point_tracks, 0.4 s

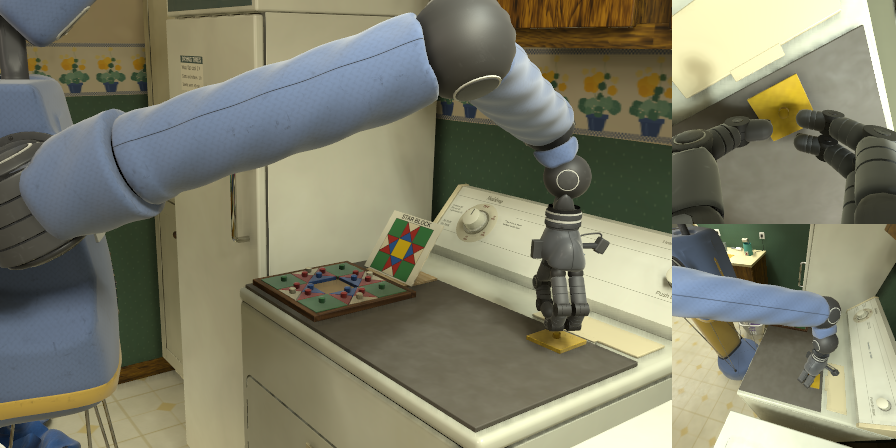R 385 175 1234, -1 97 26, 7 26 -96, 24, tips 0 -24 158, 15 22 160, -15 23 160. Base. Camera 523, 1 -97 -25
0: (558.4, 257.1, 1.203)
1: (547.8, 317.0, 1.255)
2: (556.9, 326.7, 1.213)
3: (0.000, -0.024, 0.158)
4: (0.015, 0.022, 0.160)
5: (-0.015, 0.023, 0.160)
base: (0.000, 0.000, 0.000)

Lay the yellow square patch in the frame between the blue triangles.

0: (557.3, 267.1, 1.209)
1: (548.0, 327.5, 1.255)
2: (554.8, 335.0, 1.223)
3: (0.000, -0.019, 0.158)
4: (0.015, 0.016, 0.160)
5: (-0.015, 0.016, 0.160)
